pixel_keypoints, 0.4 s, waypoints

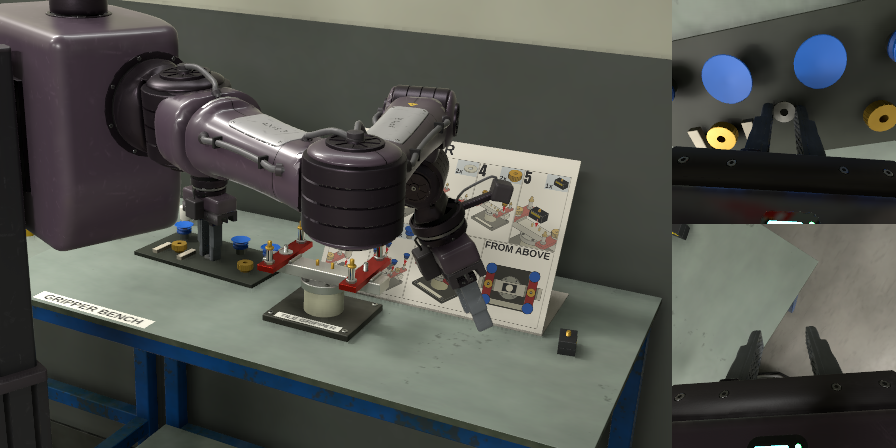R 181 113 1245, 39 84 39, 18 34 -92, 44. L -241 53 1839, -3 94 35, 69 27 -67, 22. Base. Camera 714, 3 -94 -35

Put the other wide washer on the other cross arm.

R606514500 L373427491380520493369513491 B500500500
